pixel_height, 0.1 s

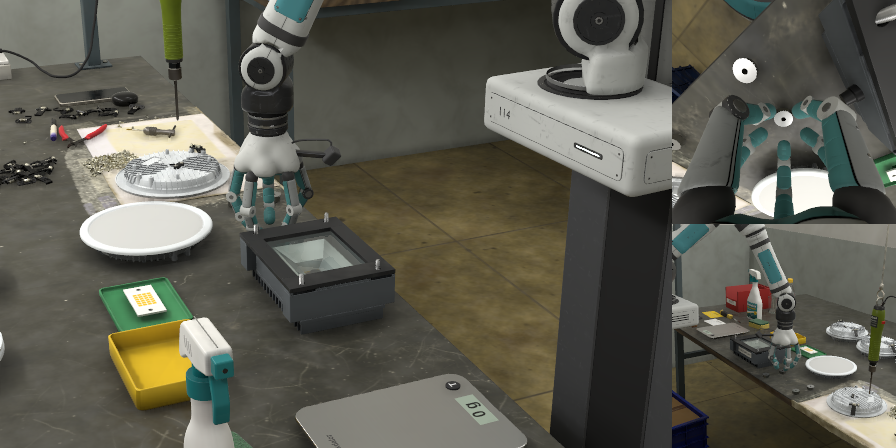R -102 677 1593, 0 100 0, -92 0 -40, 43, tips 0 -29 146, 28 -9 146, 18 24 147, -18 24 147, -28 -9 147. Camera 716, 0 39 92, 100 0 0

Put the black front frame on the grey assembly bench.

R270201075500513500499t500501500i500500500m500499499r500500500l500500500
